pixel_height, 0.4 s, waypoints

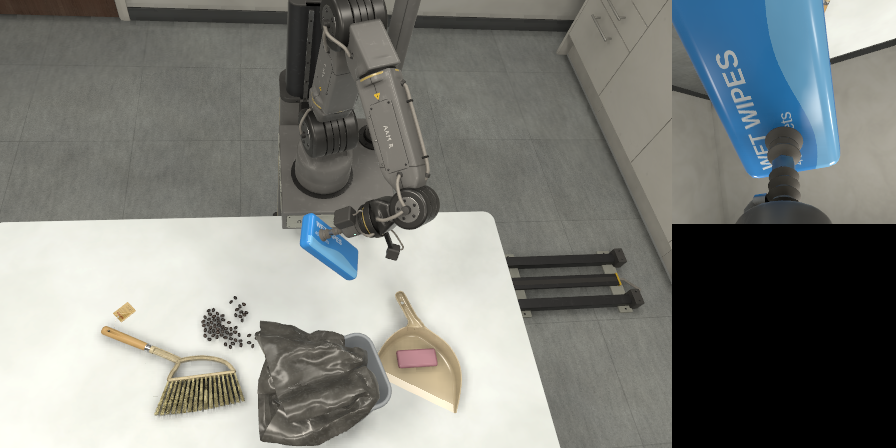R 66 880 519, -75 65 5, -7 -1 -100, 0. Camera 1266, 9 85 53, 99 -10 0

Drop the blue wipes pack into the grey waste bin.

R378270395497473544500
